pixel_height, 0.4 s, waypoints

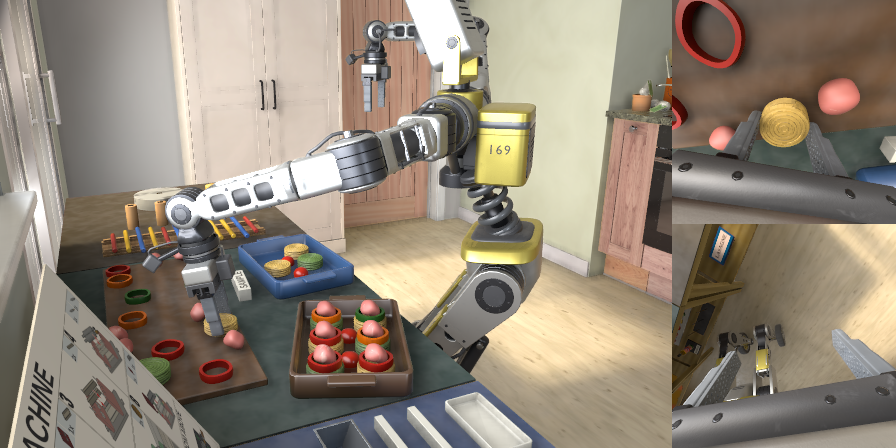R 112 191 1762, 0 100 0, 38 0 92, 110. L -213 468 930, 18 98 -1, 2 0 100, 54. Base. Camera 502, -1 30 95, 100 2 0

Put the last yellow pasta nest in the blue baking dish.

L228293074500503500498 B500500500
